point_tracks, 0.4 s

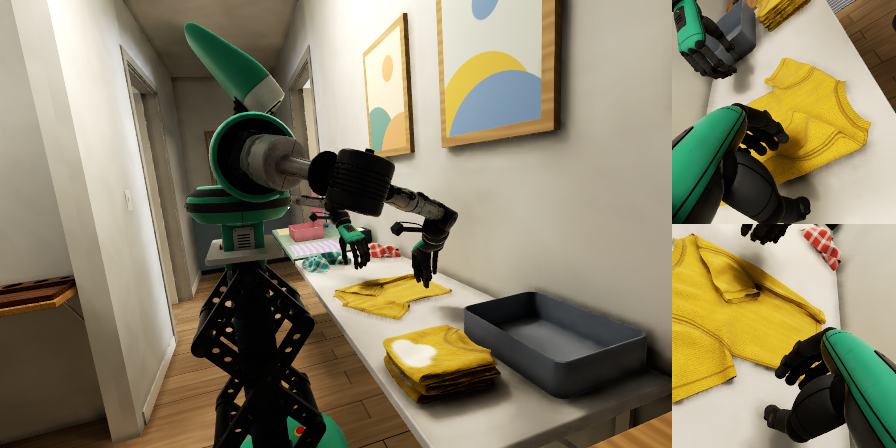R 242 156 906, 9 98 15, -8 -14 99, 30, tips 15 24 124, 21 69 125, 4 69 126, -13 70 121, -28 71 109. L 55 136 1136, 10 98 15, -49 -8 87, 62, tips 15 -8 125, 21 -85 125, 4 -85 126, -12 -86 122, -28 -87 109. Base. Camera 408, -9 -98 -16
0: (419.8, 237.0, 0.888)
1: (425.4, 282.2, 0.882)
2: (419.1, 276.6, 0.931)
3: (0.015, 0.024, 0.124)
4: (0.021, 0.069, 0.125)
5: (0.004, 0.069, 0.126)
6: (-0.013, 0.070, 0.121)
7: (-0.028, 0.071, 0.109)
10: (347.5, 228.3, 1.117)
11: (344.7, 260.0, 1.171)
12: (357.3, 264.4, 1.100)
13: (0.015, -0.008, 0.125)
14: (0.021, -0.085, 0.125)
15: (0.004, -0.085, 0.126)
16: (-0.012, -0.086, 0.122)
17: (-0.028, -0.087, 0.109)
base: (0.000, 0.000, 0.000)

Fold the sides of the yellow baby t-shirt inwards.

0: (427.7, 235.0, 0.923)
1: (433.2, 278.5, 0.916)
2: (426.8, 273.2, 0.966)
5: (0.004, 0.070, 0.126)
7: (-0.027, 0.071, 0.109)
10: (354.4, 230.6, 1.074)
11: (353.0, 264.2, 1.115)
12: (362.4, 267.2, 1.070)
13: (0.015, -0.022, 0.125)
14: (0.021, -0.071, 0.125)
15: (0.004, -0.071, 0.126)
16: (-0.012, -0.070, 0.122)
17: (-0.027, -0.073, 0.109)
